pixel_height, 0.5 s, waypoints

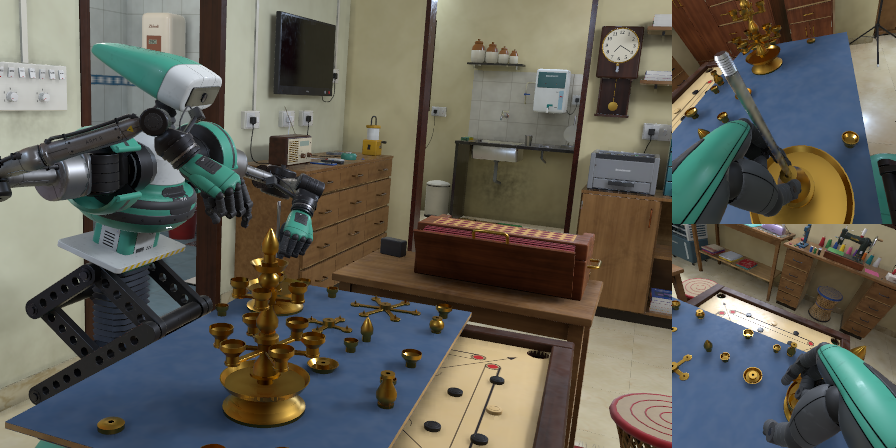R -185 247 1232, 13 93 34, 94 0 -35, 29, tips 15 17 124, 15 77 125, 7 44 74, -10 40 66, -22 39 59. L -122 427 1632, -35 93 -6, -15 1 99, 5, tips 18 -33 124, 17 -63 126, 6 -45 63, -10 -43 56, -22 -42 50. Base. Camera 581, 1 20 98, 100 -6 0

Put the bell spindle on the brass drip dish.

R229218334t500500500i500501500m500500500r500500500l501500500 L277265140500500500495t500479492i502521491m500500500r500500500l500500500 B500500500
